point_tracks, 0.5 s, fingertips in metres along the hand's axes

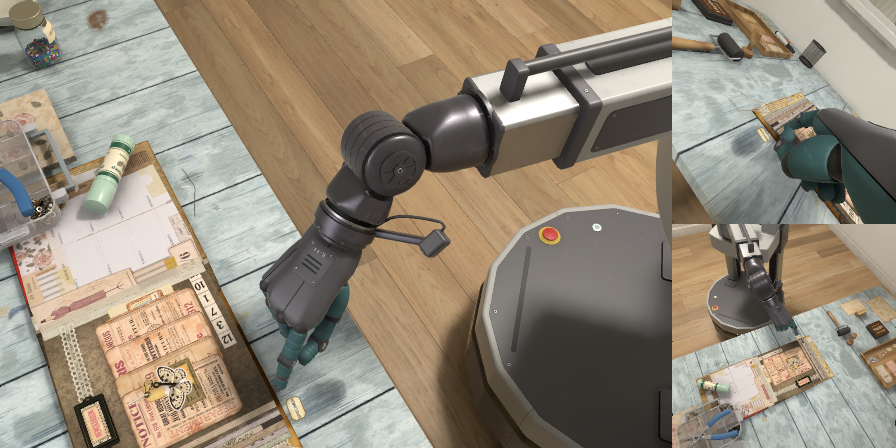R -28 127 749, -5 63 78, -66 56 -50, 0, tips 33 78 94, 29 110 115, 5 29 74, -8 26 68, -19 28 65. Camera 1472, 0 -58 -82
0: (313.1, 276.2, 0.655)
1: (316.3, 331.5, 0.754)
2: (304.0, 343.1, 0.744)
3 thumb: (0.033, 0.078, 0.094)
4 index: (0.029, 0.110, 0.115)
5 middle: (0.005, 0.029, 0.074)
6 ring: (-0.008, 0.026, 0.068)
7 little: (-0.019, 0.028, 0.065)

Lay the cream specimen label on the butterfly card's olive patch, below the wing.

0: (334.5, 302.0, 0.688)
1: (327.1, 359.5, 0.780)
2: (315.5, 370.1, 0.768)
5 middle: (0.005, 0.029, 0.075)
6 ring: (-0.009, 0.026, 0.068)
7 little: (-0.018, 0.029, 0.065)
